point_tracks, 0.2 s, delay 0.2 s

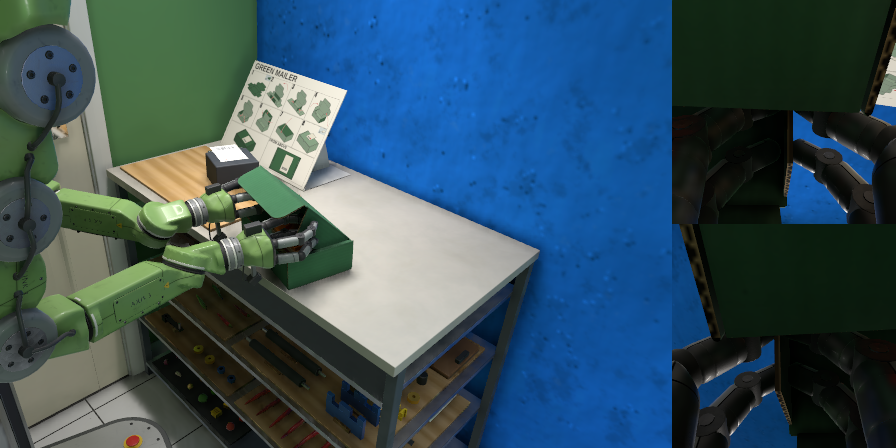R -51 15 1027, 88 -24 41, -47 -51 71, 0, tips 19 -8 145, 18 5 145, -18 8 146, -18 -5 146. L -164 -75 1177, 81 -31 50, -59 -37 72, 3, tips 19 11 146, 18 -8 146, -18 -10 146, -18 11 146. Base. Camera 1459, 6 -87 -49
0: (252.3, 246.5, 0.978)
1: (311.6, 233.4, 1.020)
2: (307.2, 228.1, 1.034)
3: (0.019, -0.008, 0.145)
4: (0.018, 0.005, 0.145)
5: (-0.018, 0.008, 0.146)
6: (-0.018, -0.005, 0.146)
10: (214.4, 205.3, 1.116)
11: (260.7, 188.3, 1.185)
12: (265.7, 191.6, 1.168)
13: (0.019, 0.011, 0.146)
14: (0.018, -0.008, 0.146)
15: (-0.018, -0.010, 0.146)
16: (-0.018, 0.011, 0.146)
base: (0.000, 0.000, 0.000)

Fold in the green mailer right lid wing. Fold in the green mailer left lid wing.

0: (252.4, 246.8, 0.979)
1: (311.6, 233.6, 1.021)
2: (307.2, 228.4, 1.035)
3: (0.019, 0.013, 0.134)
4: (0.018, -0.027, 0.123)
5: (-0.018, -0.023, 0.126)
6: (-0.018, 0.028, 0.123)
10: (208.6, 207.2, 1.109)
11: (250.6, 186.7, 1.194)
12: (265.6, 196.9, 1.144)
13: (0.019, 0.036, 0.146)
14: (0.018, -0.030, 0.146)
15: (-0.018, -0.030, 0.146)
16: (-0.018, 0.033, 0.146)
